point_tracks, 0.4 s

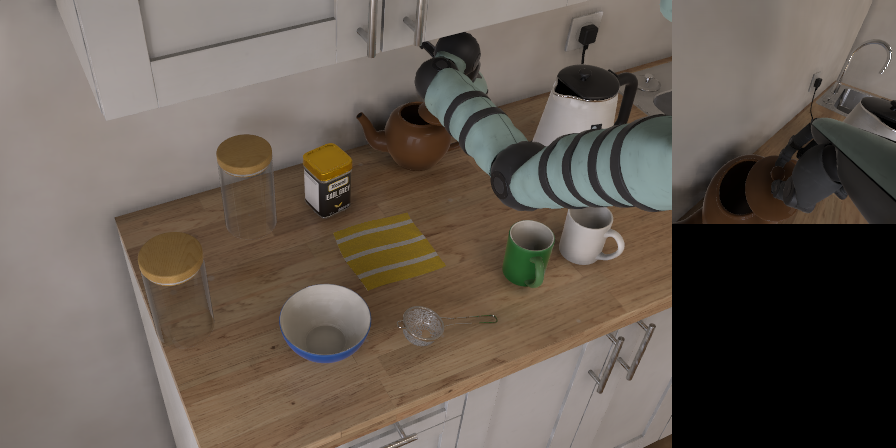R 211 -242 1514, -32 48 82, 74 -41 53, 4, tips 14 34 124, 22 61 125, 5 45 63, -12 42 56, -28 40 51. Base. Camera 1042, 0 -72 -69
0: (470.5, 60.1, 1.417)
1: (438.3, 102.1, 1.508)
2: (446.5, 98.1, 1.521)
3: (0.014, 0.034, 0.124)
4: (0.022, 0.061, 0.125)
5: (0.005, 0.045, 0.063)
6: (-0.012, 0.042, 0.056)
7: (-0.028, 0.040, 0.051)
base: (0.000, 0.000, 0.000)

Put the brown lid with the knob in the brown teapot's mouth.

0: (469.0, 59.5, 1.418)
1: (437.7, 101.1, 1.511)
2: (444.4, 97.7, 1.522)
3: (0.018, 0.051, 0.118)
4: (0.021, 0.044, 0.119)
7: (-0.027, 0.040, 0.051)
